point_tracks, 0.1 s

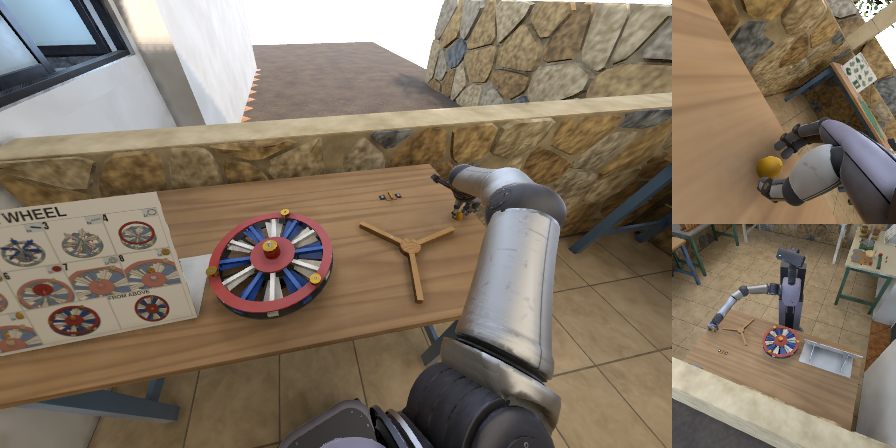R 419 -36 755, 0 70 72, 91 -30 29, 35, tips 13 15 104, 20 63 105, 5 63 106, -9 34 56. Base. Head -26 46. Camera 541, 0 -70 -72
0: (475.2, 182.8, 0.669)
1: (453.1, 214.5, 0.747)
2: (465.4, 210.0, 0.763)
3: (0.013, 0.015, 0.104)
4: (0.020, 0.063, 0.105)
5: (0.005, 0.063, 0.106)
6: (-0.009, 0.034, 0.056)
base: (0.000, 0.000, 0.000)
head: (-0.448, 0.798)

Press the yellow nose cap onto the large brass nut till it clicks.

0: (473.8, 185.5, 0.676)
1: (452.7, 216.3, 0.755)
2: (463.3, 212.3, 0.769)
3: (0.013, 0.018, 0.104)
4: (0.020, 0.058, 0.105)
5: (0.005, 0.058, 0.106)
6: (-0.008, 0.034, 0.055)
head: (-0.447, 0.798)
